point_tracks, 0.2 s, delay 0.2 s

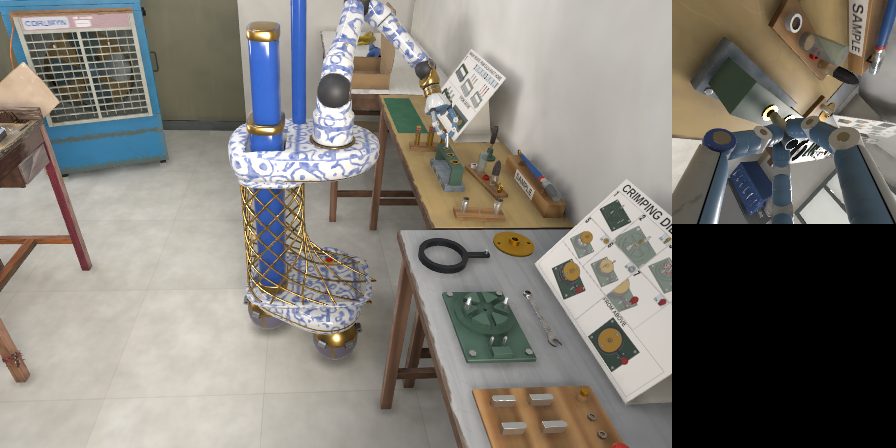R 384 -310 1604, 26 96 -11, 27 -18 -95, 9, tips 0 -9 143, 13 3 145, -14 5 145. Base. Camera 1572, 4 -82 -57
0: (435.2, 102.3, 1.617)
1: (443.0, 135.7, 1.617)
2: (447.1, 132.7, 1.590)
3: (0.000, -0.009, 0.143)
4: (0.013, 0.003, 0.145)
5: (-0.014, 0.005, 0.145)
base: (0.000, 0.000, 0.000)

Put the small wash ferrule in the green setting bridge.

0: (435.0, 103.1, 1.620)
1: (443.2, 136.1, 1.617)
2: (446.0, 134.1, 1.598)
3: (0.000, -0.005, 0.141)
4: (-0.002, -0.001, 0.137)
5: (0.001, 0.001, 0.137)
